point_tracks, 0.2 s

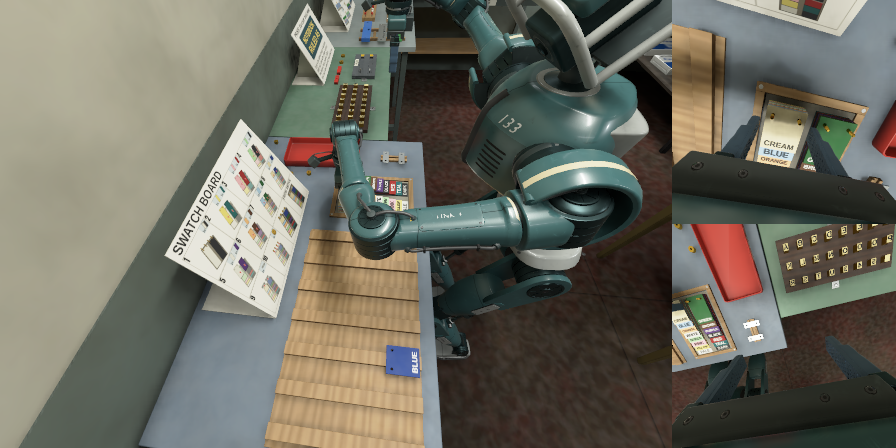R 171 -497 912, 5 61 79, 13 -79 60, 110. L 31 -91 902, 5 61 79, 13 -79 60, 66. Base. Camera 1515, -5 -61 -79
0: (396.4, 10.7, 0.817)
1: (391.6, 67.7, 0.873)
2: (392.5, 47.4, 0.951)
10: (344.4, 160.8, 0.807)
11: (347.0, 182.0, 0.928)
12: (343.9, 203.1, 0.876)
base: (0.000, 0.000, 0.000)

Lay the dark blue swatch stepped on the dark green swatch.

0: (396.4, 10.6, 0.817)
1: (391.6, 67.7, 0.873)
2: (392.5, 47.4, 0.951)
10: (346.2, 160.6, 0.775)
11: (348.7, 182.6, 0.896)
12: (345.5, 204.5, 0.844)
